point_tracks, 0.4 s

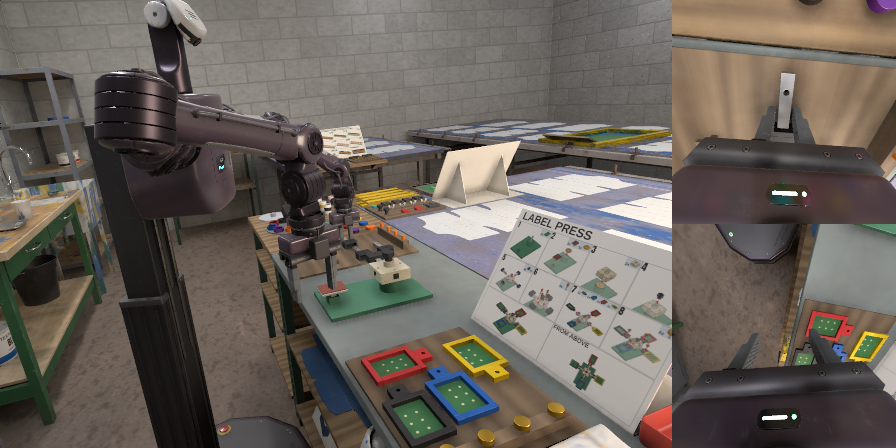R -41 128 837, 9 95 29, 82 -24 53, 70. L 41 67 1655, 9 95 29, 94 -18 30, 24. Base. Camera 575, -9 -95 -29
0: (307.3, 230.5, 0.802)
1: (294.3, 295.8, 0.813)
2: (332.7, 281.1, 0.860)
10: (342.9, 210.6, 1.620)
11: (350.8, 239.0, 1.662)
12: (340.3, 241.2, 1.649)
base: (0.000, 0.000, 0.000)

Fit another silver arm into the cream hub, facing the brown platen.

0: (307.2, 230.5, 0.802)
1: (294.2, 295.8, 0.813)
2: (332.6, 281.1, 0.860)
10: (342.7, 209.7, 1.619)
11: (348.7, 238.6, 1.658)
12: (342.2, 240.0, 1.650)
